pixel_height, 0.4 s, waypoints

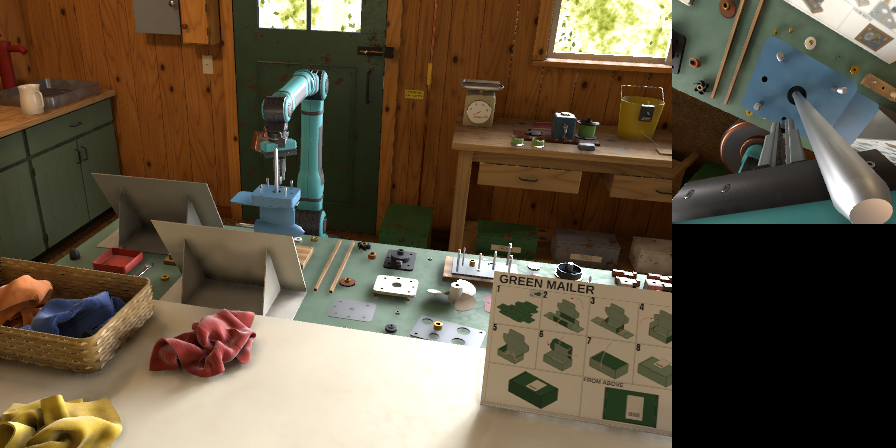R -174 684 1883, 4 100 -8, -89 0 -45, 6. Base. Camera 967, 1 41 91, 100 -2 0

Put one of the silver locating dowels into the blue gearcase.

R279180266500499500494 B500500500
